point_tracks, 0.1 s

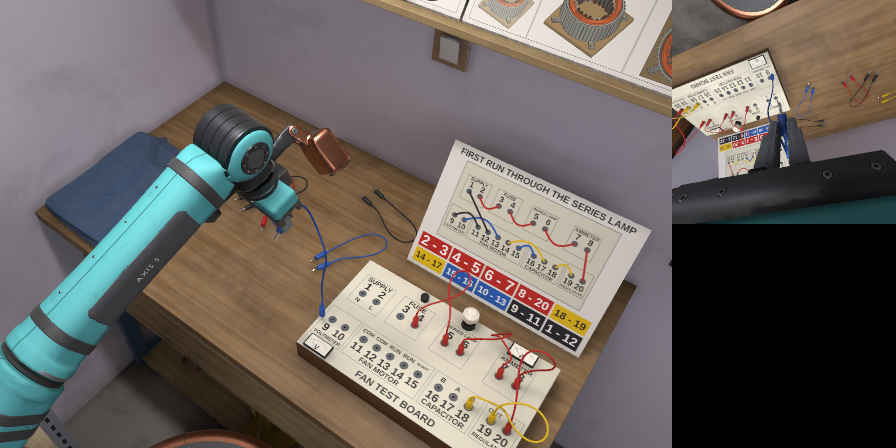R -89 -5 1026, 21 46 86, -73 -52 45, 10. Camera 1153, -1 -66 -75
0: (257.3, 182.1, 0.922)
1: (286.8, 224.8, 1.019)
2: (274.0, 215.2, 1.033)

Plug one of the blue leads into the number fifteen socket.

0: (293.1, 202.0, 0.915)
1: (321.3, 238.4, 1.014)
2: (312.7, 231.8, 1.024)
